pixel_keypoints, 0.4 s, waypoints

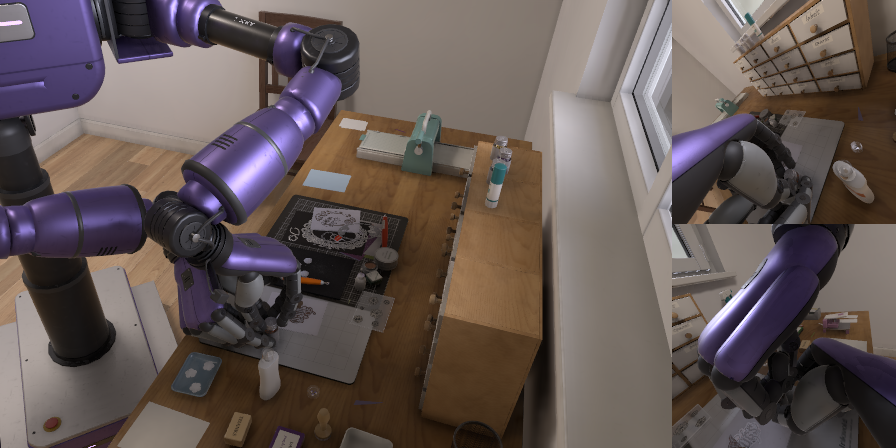R -149 233 1166, 71 57 42, -6 63 -77, 12, tips 26 55 218, 27 106 220, 12 79 109, -18 76 97, -39 74 88. L -141 199 1143, -3 79 61, -78 36 -51, 17, tips 26 -58 218, 42 -102 220, 11 -100 219, -17 -71 112, -37 -69 101. Camera 1684, 4 -79 -61

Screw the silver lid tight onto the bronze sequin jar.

R388616500432654497430664504t503532490i505468488m500500500r500500500l501500500 L431576501429639506439636495t502480494i498511497m500508497r500499492l501498494
